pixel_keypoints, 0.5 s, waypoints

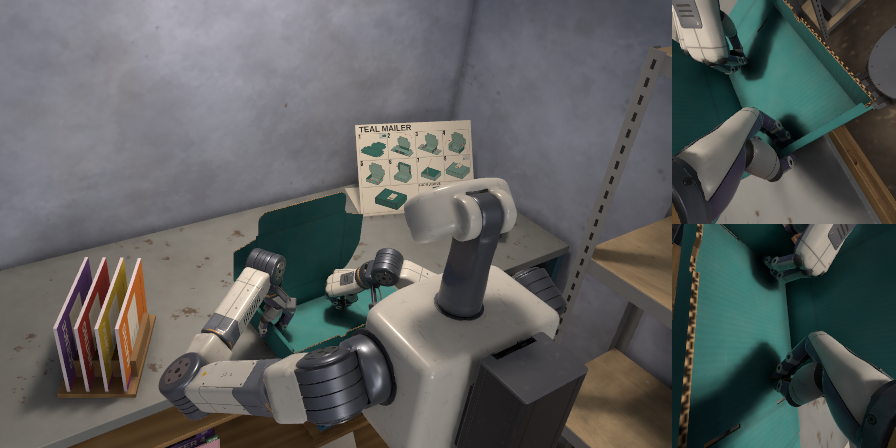R 7 213 1643, -5 56 83, -99 -12 1, 0, tips 12 31 123, 21 41 122, 6 43 122, -10 43 56, -22 42 51. L -167 266 1523, -46 81 37, -67 -5 -74, 9, tips 16 -33 123, 24 -56 126, 7 -57 124, -10 -41 62, -21 -40 56. Base. Camera 1923, 8 -84 -54

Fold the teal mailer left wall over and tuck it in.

R504590506505624505498623505t507538481i495487492m498485490r500500500l501499501 L450601497426658499433657495t501487496i497515494m498512494r500500498l500500499 B500500500
